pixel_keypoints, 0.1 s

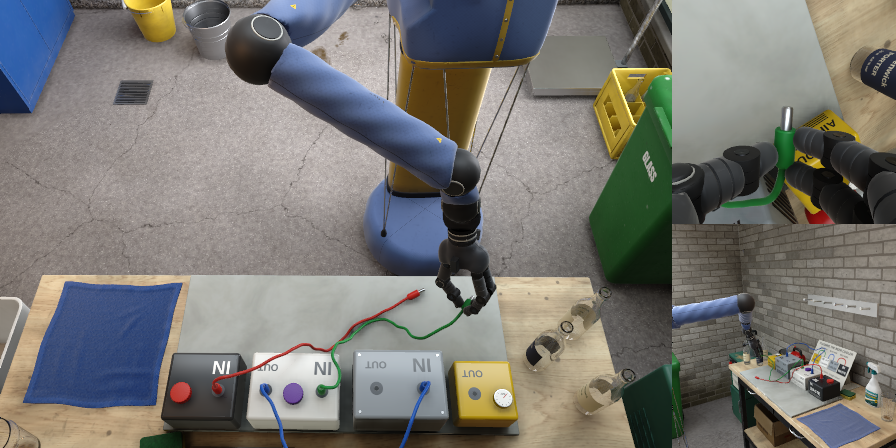R 297 179 1198, 17 84 52, 80 20 -57, 8, tips 0 -16 176, 15 16 178, -15 12 178. Base. Camera 1283, -2 -53 -85

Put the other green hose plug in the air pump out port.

R630544481626610474634612478t500525488i500481492m500480491 B500500500
